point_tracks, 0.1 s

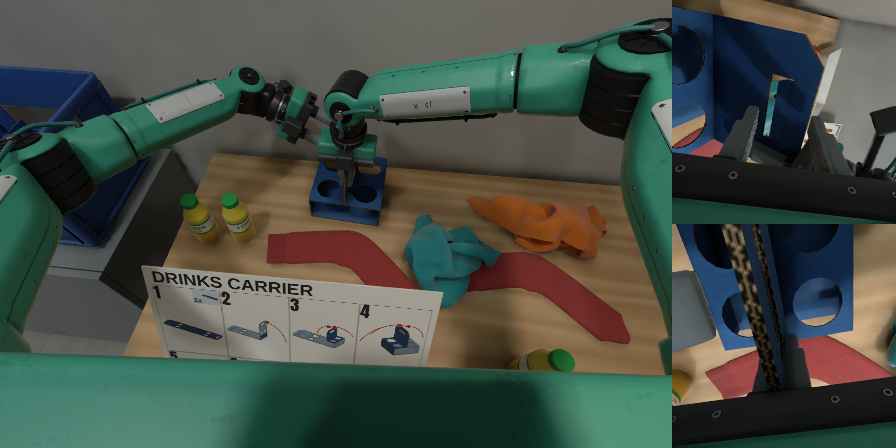R 23 -98 728, 0 55 84, 98 15 -10, 6. L 1 -193 720, 89 38 27, 43 -44 -79, 50. Base. Camera 681, 0 -55 -83
0: (347.1, 137.7, 0.628)
1: (339.8, 178.1, 0.730)
2: (351.1, 179.7, 0.727)
10: (284.7, 110.1, 0.688)
11: (342.2, 125.0, 0.692)
12: (328.7, 145.5, 0.748)
base: (0.000, 0.000, 0.000)

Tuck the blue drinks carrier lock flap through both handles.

0: (346.7, 138.5, 0.629)
1: (340.9, 179.0, 0.730)
2: (349.7, 180.2, 0.728)
10: (289.9, 106.7, 0.689)
11: (347.2, 121.6, 0.694)
12: (333.4, 142.4, 0.749)
